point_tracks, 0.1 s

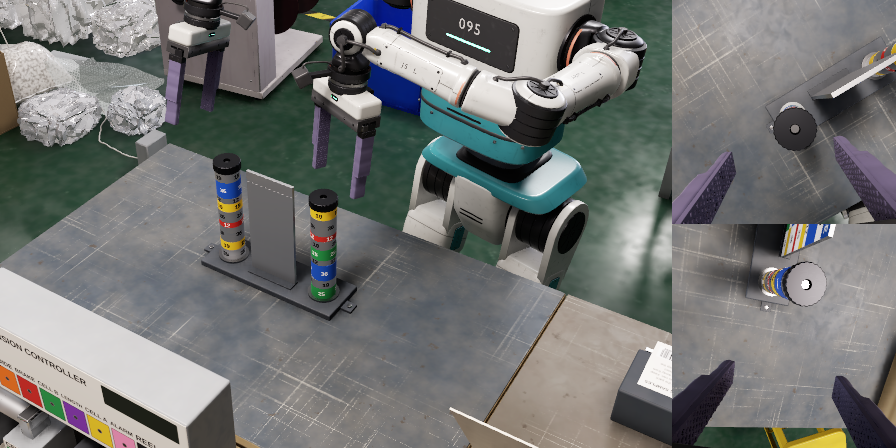R -269 -210 1709, -19 88 44, -46 32 -83, 100. L 4 -83 1577, -9 83 55, -58 -49 65, 100. Base. Camera 1187, 1 -79 -62
0: (197.4, 46.8, 1.656)
1: (207.9, 102.3, 1.758)
2: (169.7, 116.5, 1.659)
10: (343.8, 111.4, 1.511)
11: (317.3, 158.7, 1.616)
12: (358.2, 191.0, 1.538)
base: (0.000, 0.000, 0.000)

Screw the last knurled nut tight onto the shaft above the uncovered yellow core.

0: (197.6, 46.9, 1.656)
1: (208.0, 102.4, 1.759)
2: (169.9, 116.5, 1.659)
10: (369.8, 105.7, 1.503)
11: (334.8, 156.3, 1.598)
12: (382.8, 186.4, 1.526)
